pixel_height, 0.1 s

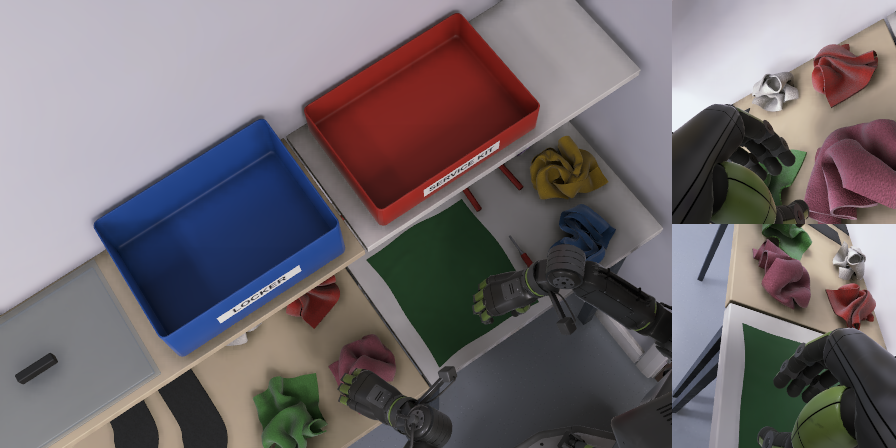R 153 1826 526, 0 100 1, -99 1 -15, 36, tips 15 21 124, 21 72 125, 4 72 125, -12 74 122, -27 75 109. L -115 1819 380, -21 97 15, 78 26 -56, 31, tips 15 -24 124, 21 -70 125, 4 -70 125, -12 -71 122, -27 -73 109. Base. Camera 1932, -9 92 37, 100 10 0

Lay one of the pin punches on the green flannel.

R502314106500500500501t500500500i500500500m500500500r500500500l500500500 L367389113t500500500i500500500m500500500r500500500l500500500 B501500498
